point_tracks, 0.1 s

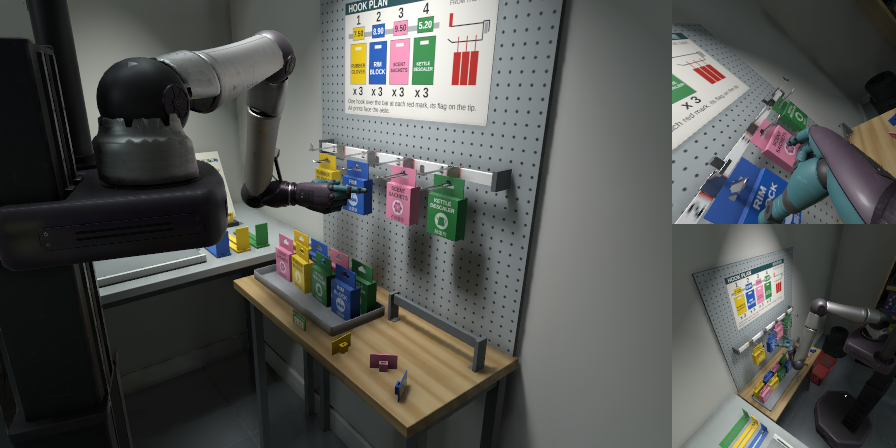R 33 -96 1129, 82 -16 56, 58 25 -78, 69, tips 15 -10 124, 15 103 125, 7 44 74, -10 40 66, -21 39 60. Base. Camera 606, 0 -95 -31
0: (308.3, 191.2, 1.062)
1: (338.0, 182.7, 1.163)
2: (358.7, 189.2, 1.094)
3: (0.015, -0.010, 0.124)
4: (0.015, 0.103, 0.125)
5: (0.007, 0.044, 0.074)
6: (-0.010, 0.040, 0.066)
7: (-0.021, 0.039, 0.060)
base: (0.000, 0.000, 0.000)

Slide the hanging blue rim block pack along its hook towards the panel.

0: (310.3, 187.6, 1.100)
1: (338.3, 179.3, 1.202)
2: (358.8, 185.4, 1.133)
4: (0.016, 0.103, 0.125)
6: (-0.010, 0.040, 0.065)
7: (-0.021, 0.039, 0.059)
